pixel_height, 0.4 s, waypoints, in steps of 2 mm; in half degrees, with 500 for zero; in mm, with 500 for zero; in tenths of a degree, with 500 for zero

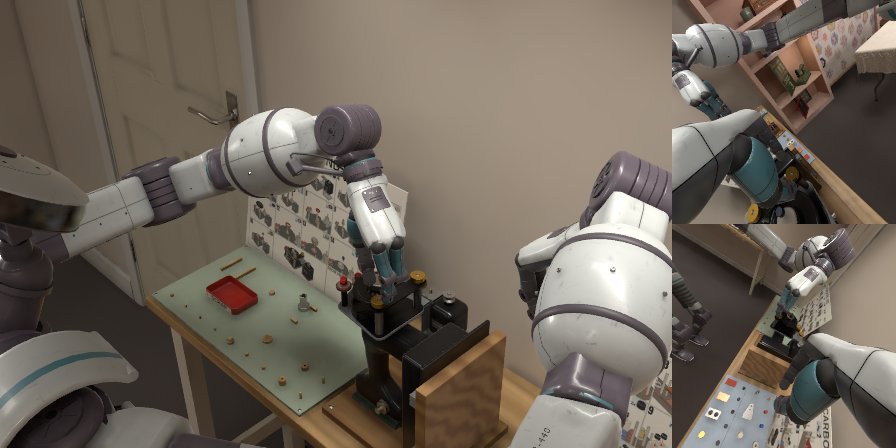R 267 780 898, 10 99 -14, -58 17 80, 3, tips 22 41 153, 24 75 155, 8 54 93. L 32 838 1071, 3 100 -7, -44 8 89, 21, tips 21 -29 153, 22 -87 155, 8 -54 93. Base. Camera 1948, -2 56 83, 100 4 0

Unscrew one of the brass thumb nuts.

R552322584500500500501t500499500i499500500m500500500 L378295543500510500501t500501500i500500500m500500500 B500500500
